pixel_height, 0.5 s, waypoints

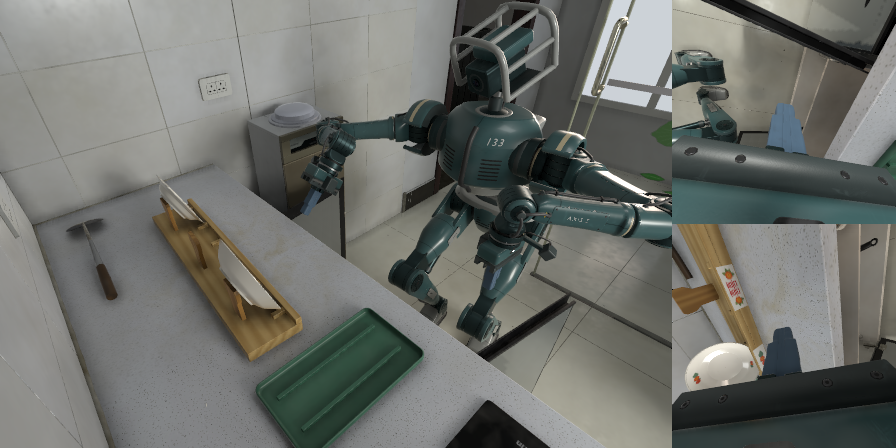R -103 581 884, -51 75 -41, 59 66 46, 0. L 327 620 623, -6 100 -2, -78 -6 -63, 0. Base. Camera 1057, -2 58 81, 100 3 0

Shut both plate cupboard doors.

R305209476 L488282436500500500501 B428478455
